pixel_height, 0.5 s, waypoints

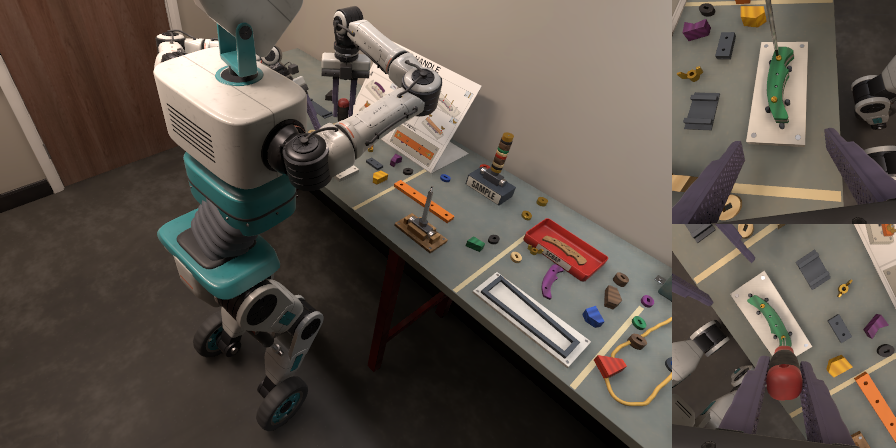R 53 682 1172, 0 100 0, 100 0 -2, 33. L -57 819 1272, 44 82 -36, -63 0 -78, 90. Base. Camera 889, 3 70 72, 100 -5 0

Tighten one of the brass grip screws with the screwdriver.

R342113200500510500467 L306131070 B500500500
